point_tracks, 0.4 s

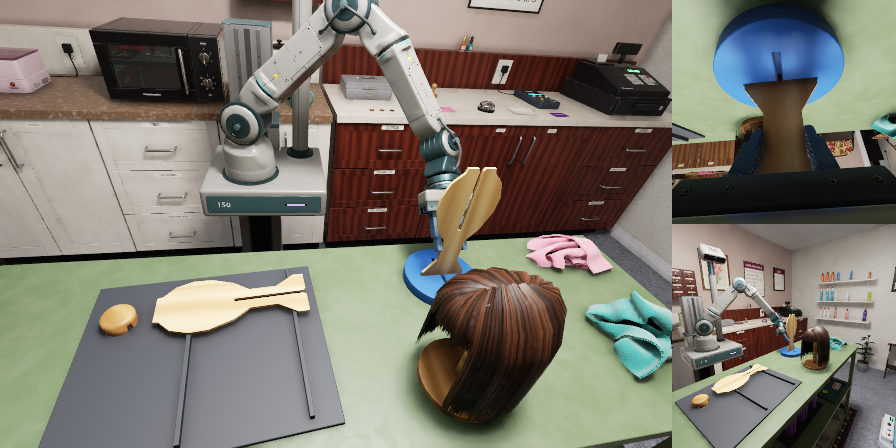R 250 46 737, 6 99 -13, 98 -4 18, 47. Base. Camera 1389, 8 -79 -60
0: (443.5, 190.7, 0.754)
1: (435.0, 244.9, 0.731)
2: (463.4, 243.4, 0.743)
base: (0.000, 0.000, 0.000)

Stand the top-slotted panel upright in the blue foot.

0: (443.7, 191.5, 0.755)
1: (429.3, 245.9, 0.731)
2: (468.8, 243.9, 0.748)
